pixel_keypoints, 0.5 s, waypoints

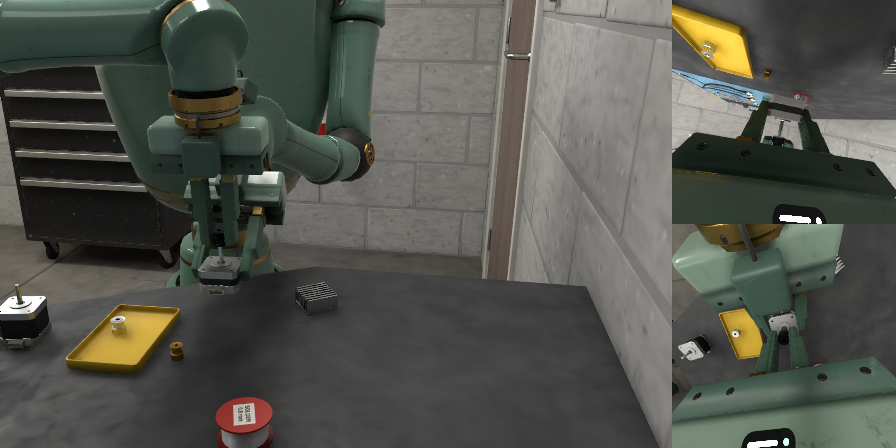R -125 8 664, 1 91 42, 100 2 -7, 15. L -124 46 683, -7 82 -57, 100 4 -7, 42. Camera 358, 0 -94 -34

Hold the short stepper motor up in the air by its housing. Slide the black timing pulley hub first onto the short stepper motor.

R372364508374524506393524508 L404434500410562500364559499
